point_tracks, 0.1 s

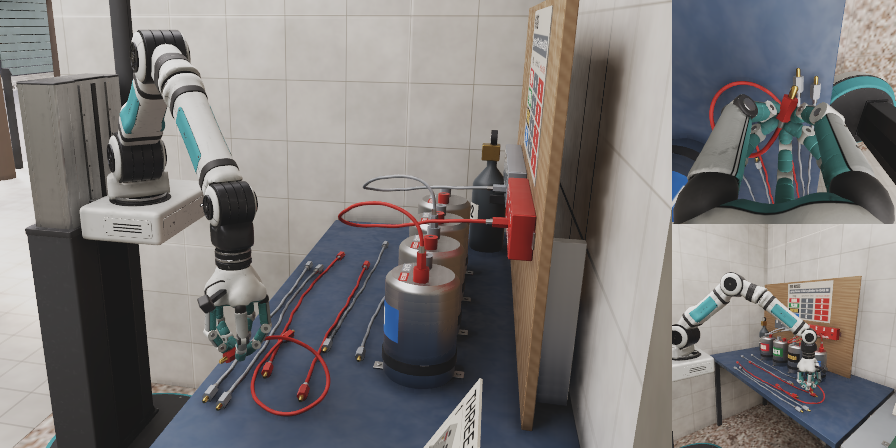R -167 211 1105, 1 97 26, -31 -24 92, 12, tips 0 -19 146, 15 3 144, 3 8 141, -6 13 144, -13 -7 144. Base. Camera 635, 0 -96 -29
0: (233.7, 280.5, 1.074)
1: (239.1, 350.7, 1.091)
2: (235.9, 342.9, 1.120)
3: (0.000, -0.019, 0.146)
4: (0.015, 0.003, 0.144)
5: (0.003, 0.008, 0.141)
6: (-0.006, 0.013, 0.144)
7: (-0.013, -0.007, 0.144)
base: (0.000, 0.000, 0.000)

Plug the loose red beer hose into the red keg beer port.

0: (244.5, 275.0, 1.109)
1: (248.8, 341.1, 1.134)
2: (246.1, 336.2, 1.152)
3: (0.000, -0.006, 0.139)
4: (0.000, 0.000, 0.137)
5: (0.001, 0.002, 0.138)
6: (-0.001, 0.002, 0.137)
7: (-0.002, 0.000, 0.137)
